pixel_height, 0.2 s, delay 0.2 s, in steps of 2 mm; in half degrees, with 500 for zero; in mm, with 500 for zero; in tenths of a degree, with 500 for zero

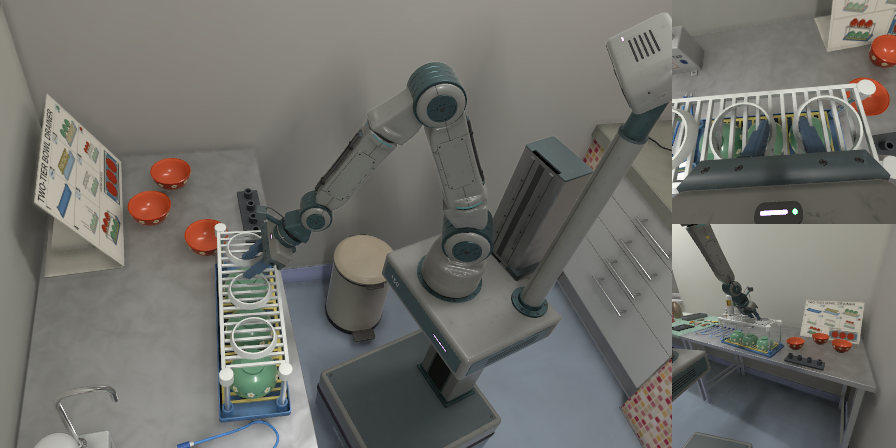R -84 1043 836, -63 77 -10, -16 0 99, 43. Base. Camera 2047, 8 72 69, 99 -11 0

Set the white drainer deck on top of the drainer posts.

R248266498499500500490 B500500500
